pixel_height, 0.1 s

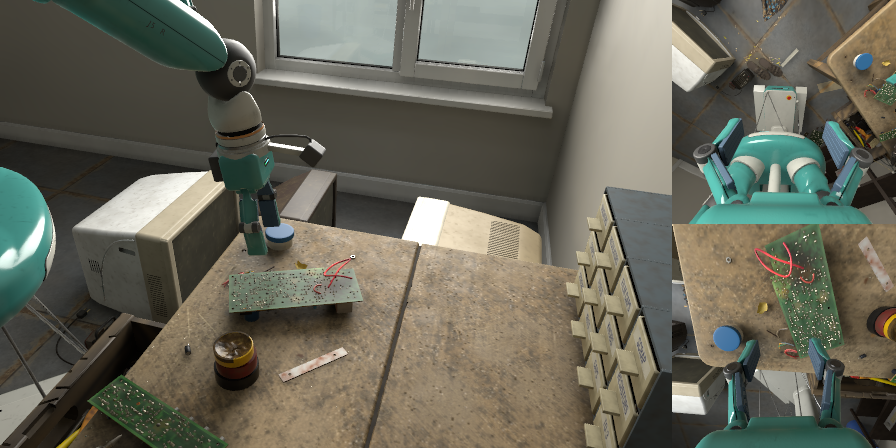R -92 425 643, 16 99 -2, -16 0 -99, 63. L -254 222 928, 0 100 0, 49 0 -87, 96. Camera 512, 1 54 84, 100 -2 0

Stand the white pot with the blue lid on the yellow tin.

R271213085502502511500 L179034289
